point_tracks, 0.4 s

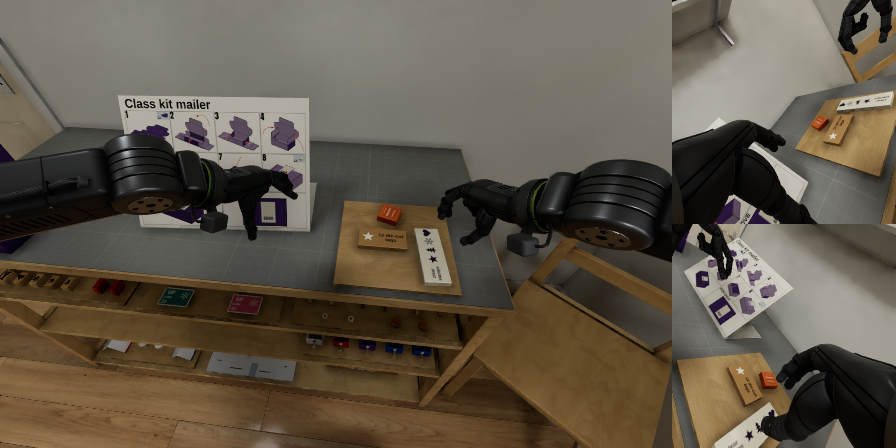R 192 3 469, -16 54 83, -40 -80 45, 39, tips 12 13 105, 20 65 105, 6 66 105, -9 34 55, -18 33 50. L -107 -19 489, 20 56 80, -58 73 -37, 81, tips 13 11 103, 20 -88 105, 5 -90 105, -9 -34 55, -18 -32 50. Base. Head 6 46. Camera 531, 0 -69 -72
0: (502.1, 174.2, 0.369)
1: (466.2, 240.3, 0.455)
2: (444.5, 210.4, 0.482)
3: (0.012, 0.013, 0.105)
4: (0.020, 0.065, 0.105)
5: (0.006, 0.066, 0.105)
6: (-0.009, 0.034, 0.055)
7: (-0.018, 0.033, 0.050)
10: (237.6, 158.7, 0.392)
11: (250.5, 234.2, 0.470)
12: (290.2, 191.2, 0.507)
13: (0.013, 0.011, 0.103)
14: (0.020, -0.088, 0.105)
15: (0.005, -0.090, 0.105)
16: (-0.009, -0.034, 0.055)
17: (-0.018, -0.032, 0.050)
base: (0.000, 0.000, 0.000)
head: (0.105, 0.803)

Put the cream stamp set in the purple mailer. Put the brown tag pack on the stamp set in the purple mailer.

0: (501.3, 174.0, 0.369)
1: (465.7, 240.2, 0.455)
2: (444.0, 210.4, 0.482)
3: (0.012, 0.014, 0.105)
4: (0.021, 0.065, 0.106)
10: (236.8, 158.9, 0.392)
11: (250.0, 234.3, 0.470)
12: (289.6, 191.2, 0.507)
13: (0.013, 0.010, 0.104)
14: (0.020, -0.089, 0.104)
16: (-0.009, -0.034, 0.056)
17: (-0.018, -0.033, 0.050)
base: (0.001, -0.021, 0.000)
